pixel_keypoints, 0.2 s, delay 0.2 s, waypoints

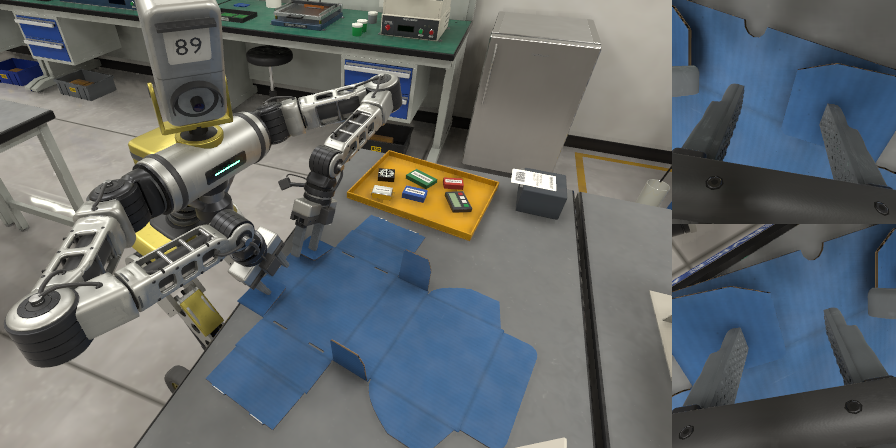R -134 113 902, 23 49 84, 52 -80 32, 60. L -72 56 973, -24 92 31, 51 -15 85, 60. Base. Camera 702, 1 -77 -64

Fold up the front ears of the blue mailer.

R403531444417591451437547450 L487433494484502491466509497 B500500500
